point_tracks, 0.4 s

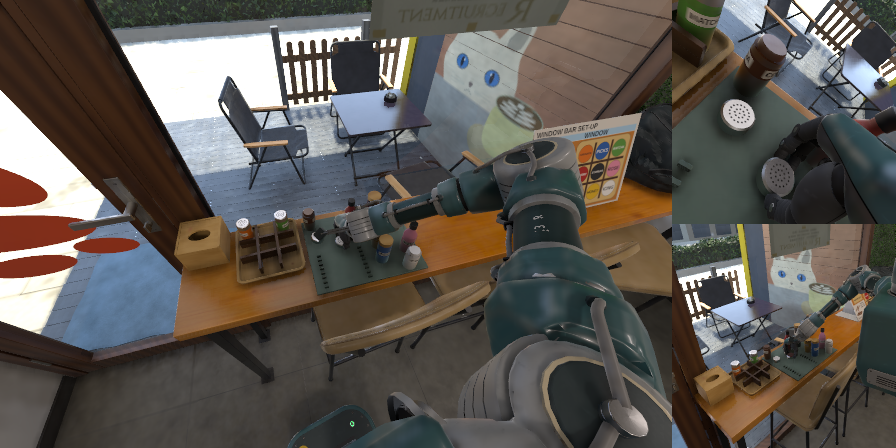R 22 53 794, 0 64 76, -26 -74 62, 31, tips 15 26 123, 24 73 125, 6 70 124, -10 40 63, -21 39 57. Base. Head -25 50. Camera 1607, 0 -64 -77
0: (343.1, 214.2, 0.702)
1: (344.3, 246.0, 0.778)
2: (339.9, 233.5, 0.810)
3: (0.015, 0.026, 0.123)
4: (0.024, 0.073, 0.125)
5: (0.006, 0.070, 0.124)
6: (-0.010, 0.040, 0.063)
7: (-0.021, 0.039, 0.057)
base: (0.000, 0.000, 0.000)
head: (-0.433, 0.871)

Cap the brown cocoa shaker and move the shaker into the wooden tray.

0: (339.9, 196.7, 0.660)
1: (341.2, 230.2, 0.741)
2: (337.0, 221.5, 0.763)
3: (0.018, 0.049, 0.116)
4: (0.022, 0.057, 0.122)
5: (0.006, 0.060, 0.121)
6: (-0.010, 0.040, 0.060)
7: (-0.021, 0.040, 0.054)
